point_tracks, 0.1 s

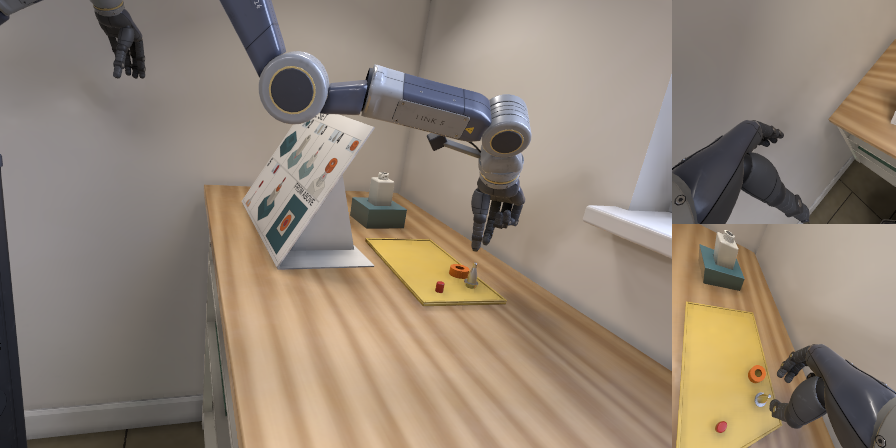R 254 28 836, -12 95 30, 46 -22 86, 33, tips 15 23 124, 24 71 125, 6 71 125, -10 40 66, -21 39 59. L -466 -340 1061, -11 95 30, -1 30 -95, 96, tips 15 12 123, 21 -106 124, 4 -106 125, -13 -107 122, -28 -104 102. Base. Camera 1184, 12 -95 -30
0: (493.4, 172.5, 0.800)
1: (475.3, 242.4, 0.814)
2: (481.3, 235.0, 0.859)
3: (0.015, 0.023, 0.124)
4: (0.024, 0.071, 0.125)
5: (0.006, 0.071, 0.125)
6: (-0.010, 0.040, 0.066)
7: (-0.021, 0.039, 0.059)
10: (127.2, 14.3, 1.026)
11: (116.4, 71.7, 1.006)
12: (138.6, 72.0, 1.117)
13: (0.015, 0.012, 0.123)
14: (0.021, -0.106, 0.124)
15: (0.004, -0.106, 0.125)
16: (-0.013, -0.107, 0.122)
17: (-0.028, -0.104, 0.102)
base: (0.000, 0.000, 0.000)

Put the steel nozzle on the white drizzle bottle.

0: (494.4, 179.5, 0.795)
1: (476.2, 249.7, 0.809)
2: (482.3, 241.9, 0.855)
5: (0.006, 0.071, 0.126)
10: (127.2, 14.4, 1.026)
11: (116.5, 71.7, 1.006)
12: (138.6, 72.1, 1.117)
